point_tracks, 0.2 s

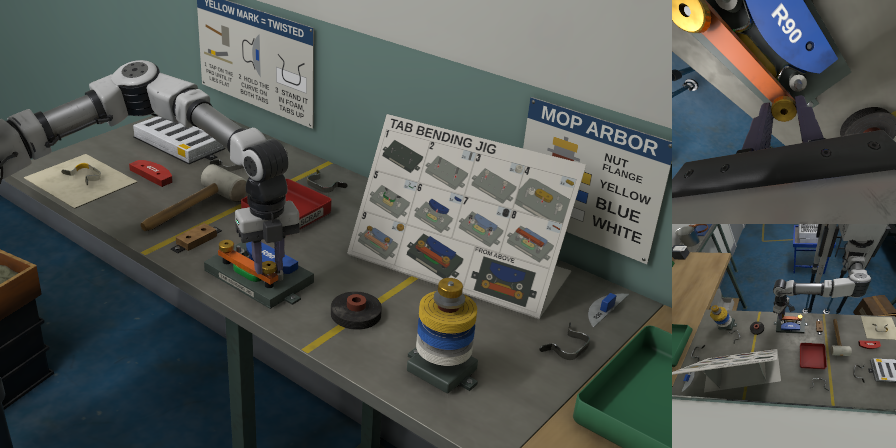R -129 78 1702, -2 85 52, 94 -17 31, 29. Base. Camera 1816, 2 -86 -52
0: (266.1, 209.5, 1.640)
1: (255.2, 266.0, 1.694)
2: (280.0, 261.3, 1.710)
base: (0.000, 0.000, 0.000)

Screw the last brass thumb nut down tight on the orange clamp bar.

0: (266.0, 209.2, 1.641)
1: (256.6, 266.3, 1.694)
2: (278.6, 261.0, 1.711)
